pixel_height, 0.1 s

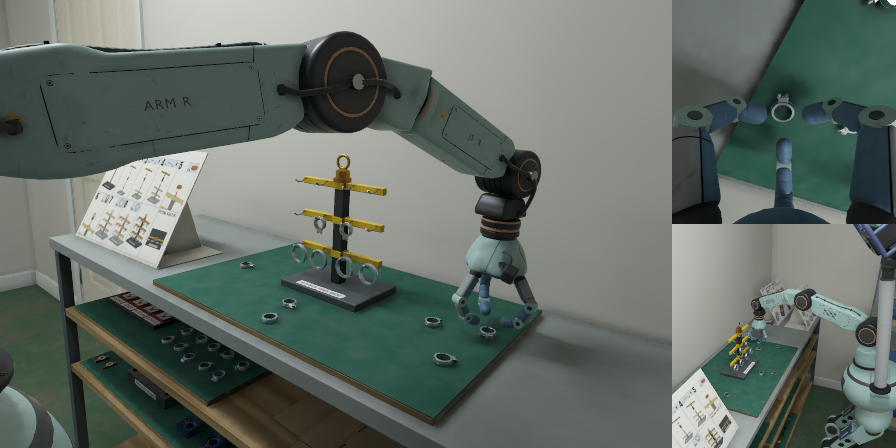R 268 320 695, 0 100 0, -79 0 61, 40, tips 0 -28 132, 24 14 133, -24 14 132. Base. Camera 356, 1 23 97, 100 -4 0

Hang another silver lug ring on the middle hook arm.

R487330020500502500499t500500499i500500499m500500499 B500500500
